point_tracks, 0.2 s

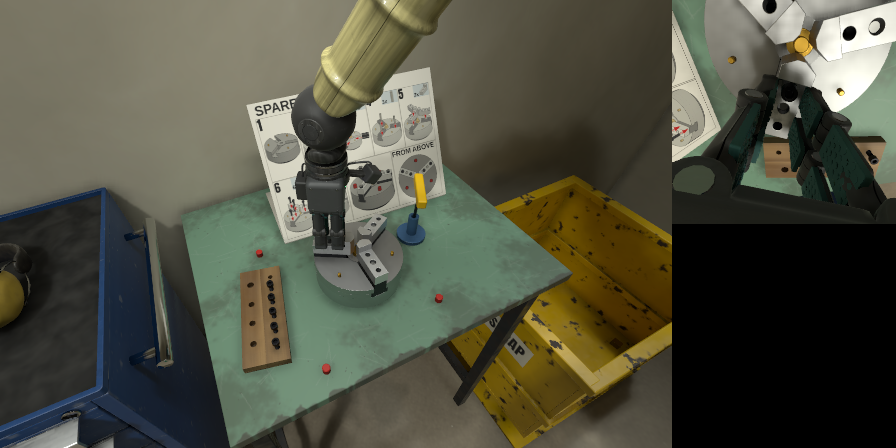R -11 19 627, 2 70 71, -9 71 -69, 22. Camera 582, -4 -70 -71
0: (326.4, 181.4, 0.541)
1: (330.3, 224.9, 0.642)
2: (327.9, 241.9, 0.613)

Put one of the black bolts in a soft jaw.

0: (326.4, 180.7, 0.541)
1: (330.2, 224.2, 0.642)
2: (327.8, 241.3, 0.612)
